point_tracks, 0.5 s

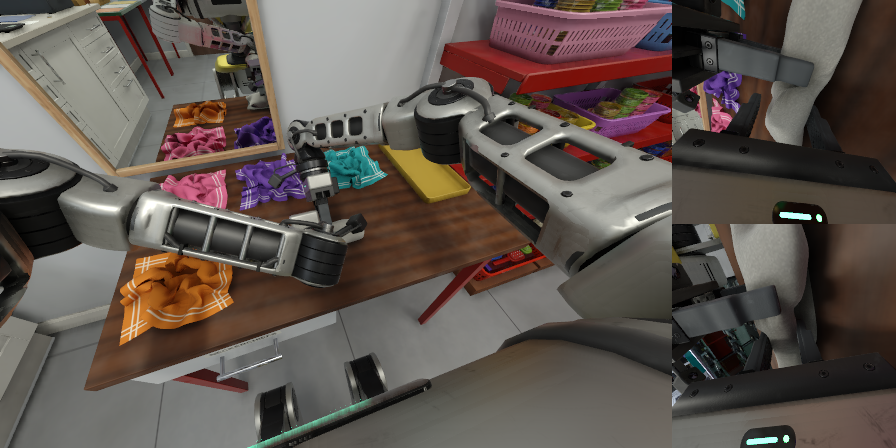R -20 17 499, 22 97 11, -22 -6 97, 31. L -67 29 484, -22 -6 97, 22 97 11, 59. Base. Head -17 50. Camera 1162, 0 -64 -77
0: (313.7, 177.0, 0.486)
1: (328.1, 231.7, 0.474)
2: (324.0, 229.5, 0.524)
10: (310.5, 245.3, 0.368)
11: (308.4, 253.9, 0.489)
12: (299.6, 218.7, 0.480)
base: (0.000, 0.000, 0.000)
head: (-0.300, 0.876)

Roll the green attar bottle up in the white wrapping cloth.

0: (313.7, 176.9, 0.485)
1: (327.9, 231.4, 0.477)
2: (324.2, 229.5, 0.521)
10: (311.1, 248.8, 0.368)
11: (308.1, 253.2, 0.489)
12: (301.0, 224.6, 0.481)
